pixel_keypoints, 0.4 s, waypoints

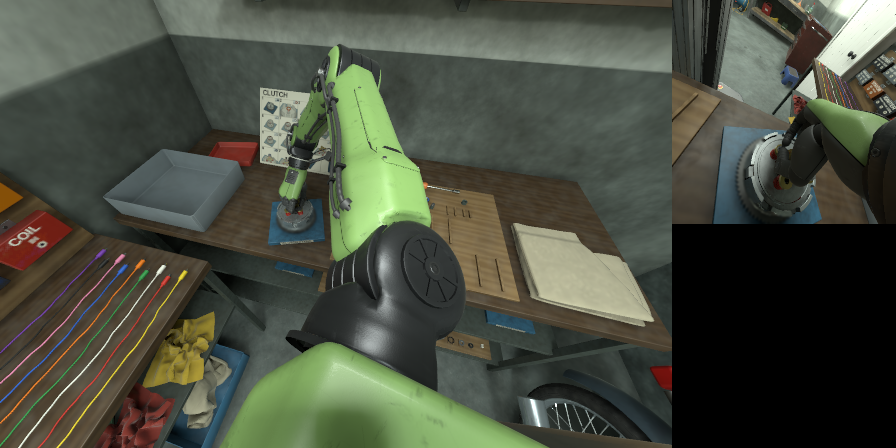R -123 -50 738, 0 61 79, -44 71 -55, 0, tips 18 35 107, 18 55 109, 7 44 70, -10 42 62. Base. Head -66 52. Camera 645, 0 -61 -79

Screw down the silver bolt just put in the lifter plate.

R456435501465471504459480497t496497499i504505499m500500499r500500500 B500500500
